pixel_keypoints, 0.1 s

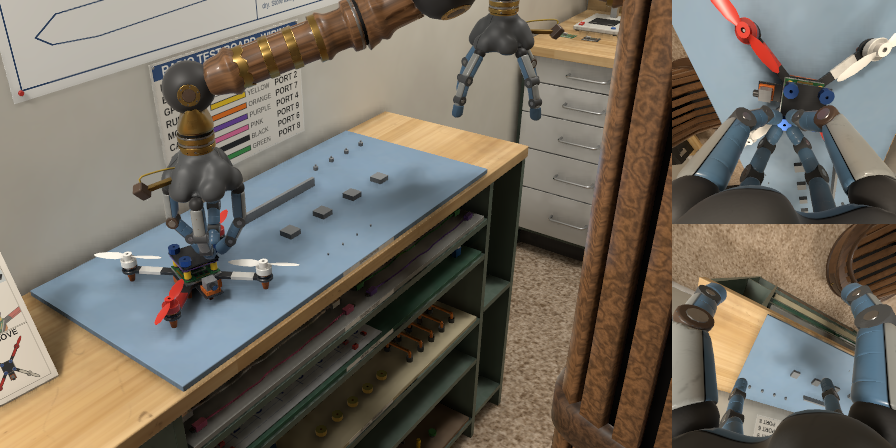R 343 -269 1546, 4 87 49, -83 30 -47, 195, tips 0 -110 179, 109 0 179, 0 109 179, -109 0 179. L -216 36 1253, 4 87 49, -100 1 5, 14, tips 0 17 179, 17 0 179, 0 -16 179, -18 1 179. Base. Camera 1598, -3 -87 -49

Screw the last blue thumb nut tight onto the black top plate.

R662228500693296500620328500 L366439501369531501381531501t500492496i489500494m500512493r512501494 B500500500
